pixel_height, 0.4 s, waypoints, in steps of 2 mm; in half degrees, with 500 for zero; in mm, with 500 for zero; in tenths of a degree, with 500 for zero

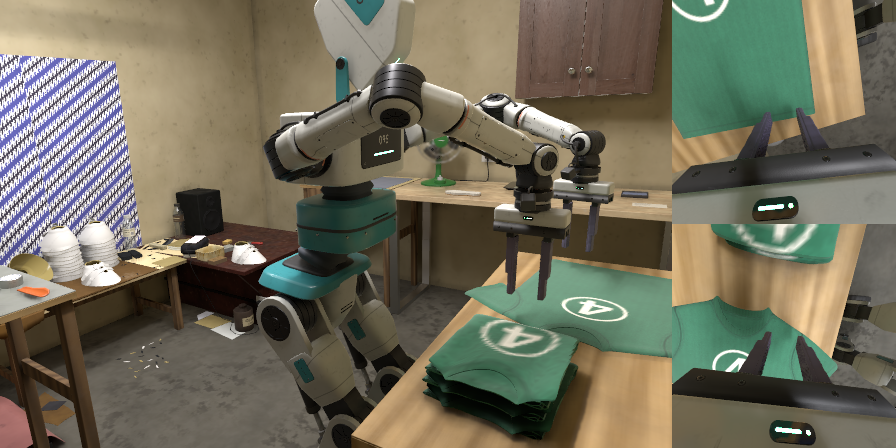R 364 366 858, -1 100 0, -80 0 60, 47. L 610 367 1144, 0 100 0, -72 -1 70, 46. Base. Camera 1212, -1 24 97, 100 4 0

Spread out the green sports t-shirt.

R527310400500507500500 L578259401500493500500 B500500500
